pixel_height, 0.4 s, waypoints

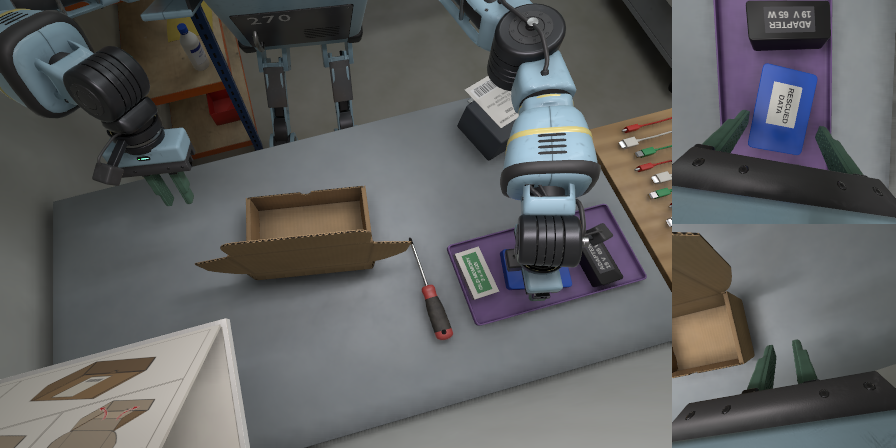R -294 552 241, 3 94 -33, -100 0 -10, 24. L 336 668 134, 33 94 0, 2 0 -100, 93. Base. Camera 703, -4 95 32, 100 4 0

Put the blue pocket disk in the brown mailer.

R177195151 L529269026500499500467 B500500500
